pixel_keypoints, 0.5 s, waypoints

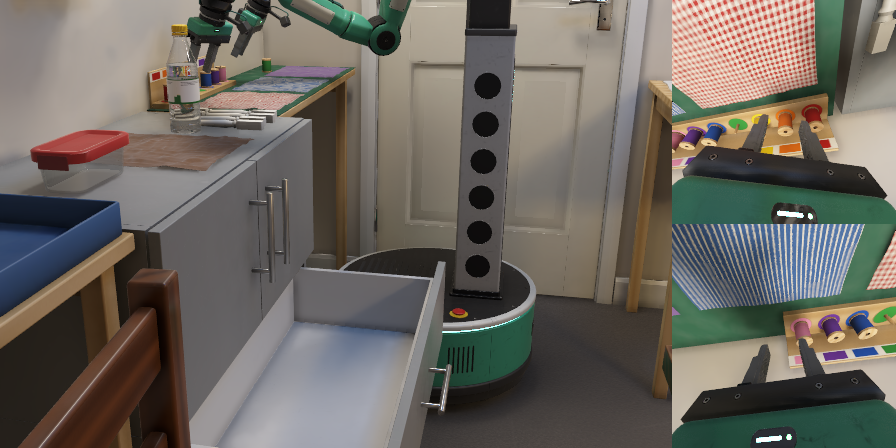R -281 -496 2200, -46 82 36, -16 32 -93, 43. L -337 -385 1884, -33 83 44, -58 19 -79, 46. Base. Camera 1127, 0 -95 -32

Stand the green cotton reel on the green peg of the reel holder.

R436183556423235554417239556 L383196487365269494392270480 B500500500
